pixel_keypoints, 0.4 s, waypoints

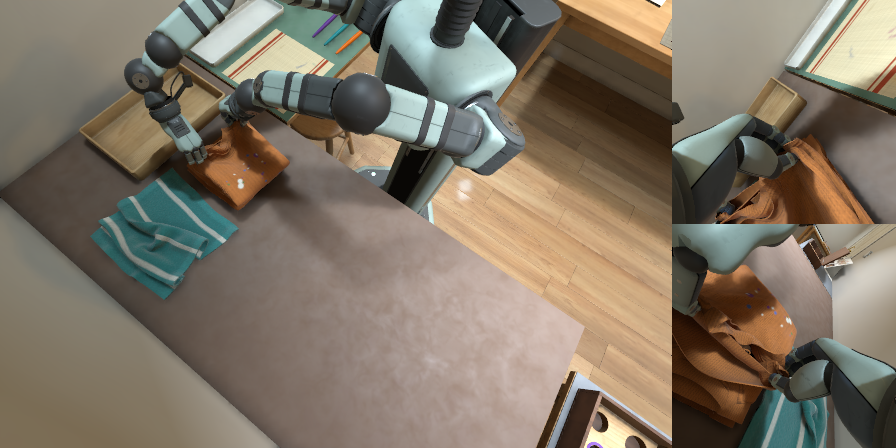R -350 -176 825, -16 36 92, 66 73 -17, 1, tips 17 37 102, 18 51 106, 3 49 105, -11 44 102. L -253 -271 874, -7 36 93, 77 61 -18, 0, tips 12 -35 103, 18 -48 105, 4 -47 105, -11 -42 102. Base. Camera 1616, 7 -37 -93

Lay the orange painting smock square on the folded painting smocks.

R349355529359394526364403526t499515493i499485494m501495498r500500500 L395306527406354525402350523t503482492i499513494m500505497r500500500 B500500500
